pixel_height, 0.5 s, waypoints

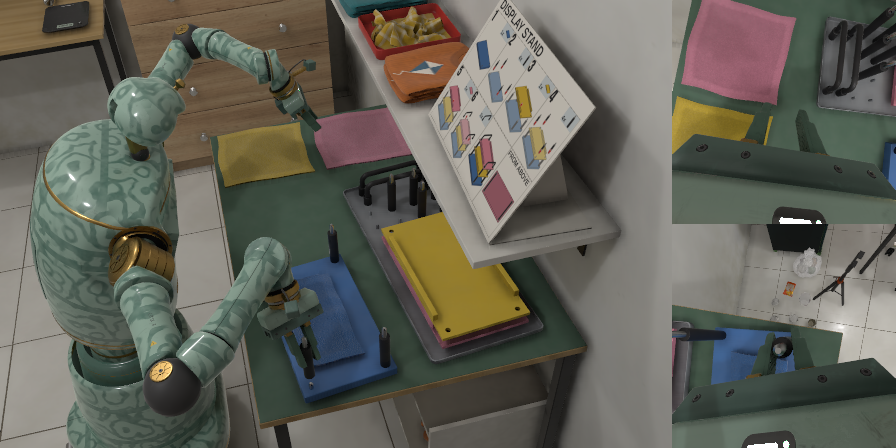R -129 1110 845, 28 86 -42, -82 0 -57, 21. L -129 1062 1566, 47 87 12, 22 1 -97, 36. Base. Camera 1237, -5 67 74, 100 7 0

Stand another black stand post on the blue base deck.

R308359119500500500479 L313121175 B500500500
